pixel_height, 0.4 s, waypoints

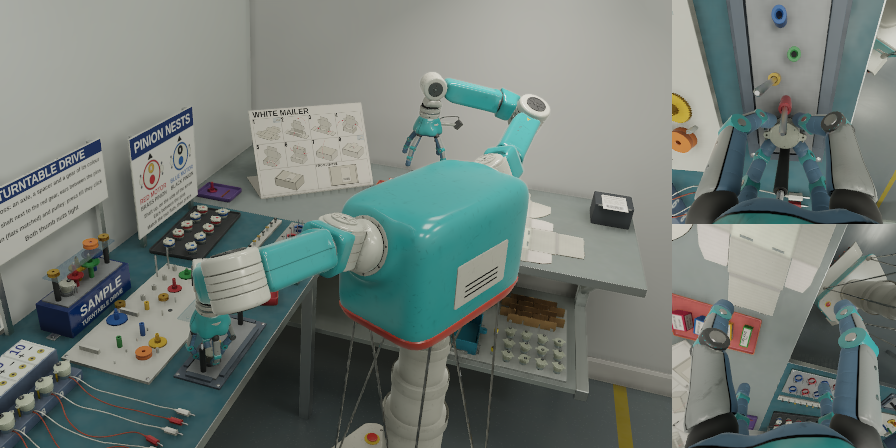R 292 682 1756, -2 100 0, -71 -1 -70, 126, tips 0 -73 123, 72 0 123, 0 72 123, -72 0 123. L -233 899 1090, -6 99 9, 89 1 46, 28, tips 0 22 122, 20 0 123, 0 -20 123, -22 0 123. Base. Camera 925, 2 46 89, 100 -5 0

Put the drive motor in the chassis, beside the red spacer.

R423156243 L210352026500500500511t500506500i507500500m500494500r494500500 B500500500
